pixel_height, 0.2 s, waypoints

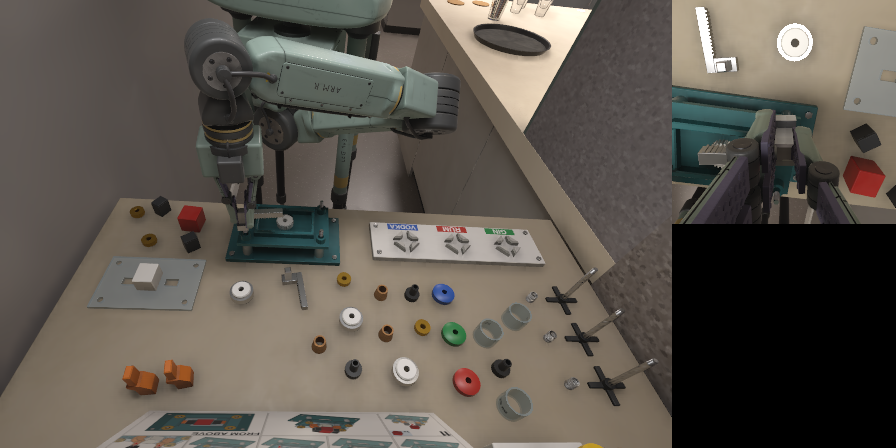R -120 415 401, 0 100 -1, -99 0 -16, 12. Base. Camera 571, 7 73 68, 100 -9 0

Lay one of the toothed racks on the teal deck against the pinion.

R246183171502510500495 B500500500
